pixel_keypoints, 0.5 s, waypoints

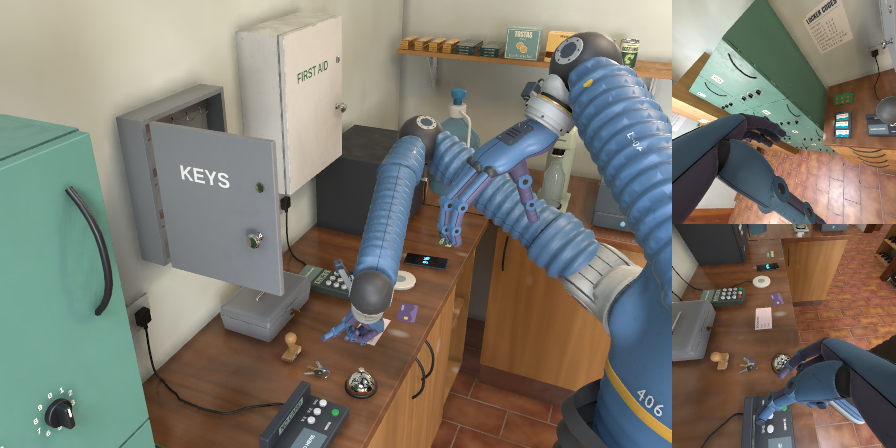R 5 252 1350, -61 57 55, 72 12 68, 31, tips 16 8 144, 15 73 142, 6 35 80, -9 31 71. L 218 -1 842, 1 88 47, 94 -16 29, 116, tips 15 27 139, 23 -111 142, 6 -111 142, -11 -111 137. Camera 1092, -1 -88 -47

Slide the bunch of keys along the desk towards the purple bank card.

R508622628489680623500668619t499502501i500500500m500499500r500500501 L664377499695486499611510499
